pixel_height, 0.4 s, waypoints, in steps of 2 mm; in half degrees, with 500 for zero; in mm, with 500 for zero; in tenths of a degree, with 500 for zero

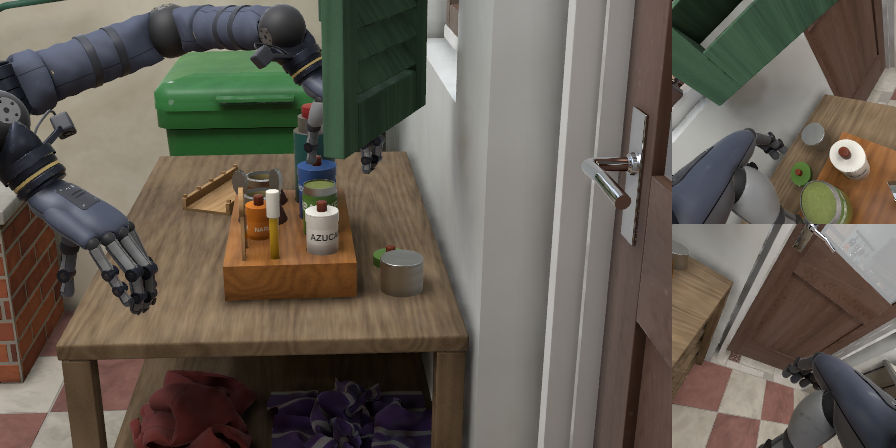R -268 440 975, 0 100 0, 96 0 -28, 87, tips 16 -4 124, 21 97 125, 4 98 125, -12 98 121, -28 98 106. L 0 415 1403, -1 100 0, -91 -1 41, 82, tips 15 2 125, 24 -95 126, 7 -95 125, -10 -40 64, -22 -39 59. Base. Camera 1321, -1 35 94, 100 1 0

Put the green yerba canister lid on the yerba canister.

R106291440500500500501t500500500m500501500r500500500l500501500 L382187429500482499499t500500500i500500500m500500500r500500502l501500500 B500500500
